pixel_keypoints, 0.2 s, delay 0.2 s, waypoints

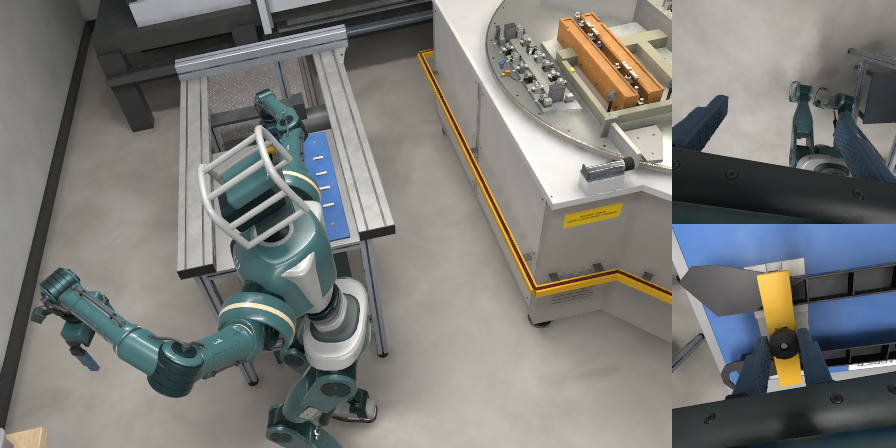R -223 -307 2351, 15 67 73, 24 69 -69, 29. L -521 265 1378, 14 67 73, 12 -74 66, 110. Base. Camera 1560, -14 -67 -73

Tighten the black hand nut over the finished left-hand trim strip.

R434342500442374498440384502 L245629500 B500500500
